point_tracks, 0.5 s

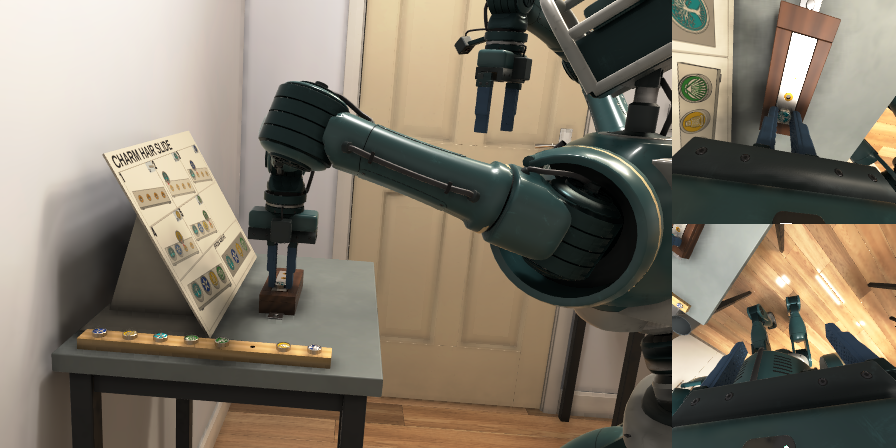R 274 -171 1020, -7 97 23, 58 -15 80, 110. L -94 95 1006, -7 97 23, 100 8 -1, 18. Base. Camera 1178, 7 -97 -23
0: (502.9, 51.7, 0.992)
1: (479.2, 124.6, 0.968)
2: (507.1, 123.4, 1.071)
10: (283.6, 209.9, 0.979)
11: (291.0, 279.7, 1.006)
12: (268.8, 277.9, 1.006)
base: (0.000, 0.000, 0.000)

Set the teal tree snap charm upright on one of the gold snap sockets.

10: (283.5, 211.2, 0.979)
11: (295.4, 281.2, 1.006)
12: (264.4, 278.7, 1.007)
